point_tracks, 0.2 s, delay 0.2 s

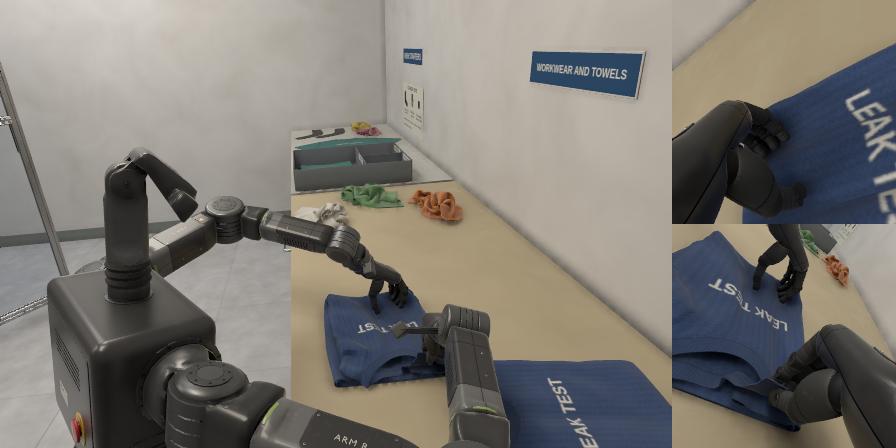R 195 272 935, 0 82 57, 0 -57 82, 0, tips 15 37 125, 21 53 126, 3 51 126, -13 48 122, -28 49 110. L 133 212 1153, 7 92 38, -93 20 -32, 49, tips 16 -17 124, 21 -82 125, 4 -81 125, -12 -78 122, -27 -80 109. Base. Camera 1458, -6 -93 -37
0: (435.8, 312.8, 0.866)
1: (429.0, 357.3, 0.926)
2: (427.4, 349.5, 0.943)
3: (0.015, 0.037, 0.125)
4: (0.021, 0.053, 0.126)
5: (0.003, 0.051, 0.126)
6: (-0.013, 0.048, 0.122)
7: (-0.028, 0.049, 0.110)
10: (385.4, 263.8, 1.107)
11: (374.8, 308.8, 1.142)
12: (398.6, 301.8, 1.163)
13: (0.016, -0.017, 0.124)
14: (0.021, -0.082, 0.125)
15: (0.004, -0.081, 0.125)
16: (-0.012, -0.078, 0.122)
17: (-0.027, -0.080, 0.109)
base: (0.000, 0.000, 0.000)

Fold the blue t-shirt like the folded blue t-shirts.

0: (436.6, 314.1, 0.866)
1: (429.8, 358.9, 0.925)
2: (428.2, 351.2, 0.941)
3: (0.020, 0.073, 0.106)
4: (0.019, 0.029, 0.115)
5: (0.005, 0.039, 0.119)
6: (-0.012, 0.048, 0.122)
10: (385.3, 264.8, 1.110)
11: (374.4, 309.6, 1.144)
12: (397.9, 302.8, 1.166)
13: (0.015, -0.016, 0.124)
14: (0.021, -0.081, 0.126)
15: (0.004, -0.079, 0.125)
16: (-0.012, -0.075, 0.122)
17: (-0.027, -0.077, 0.109)
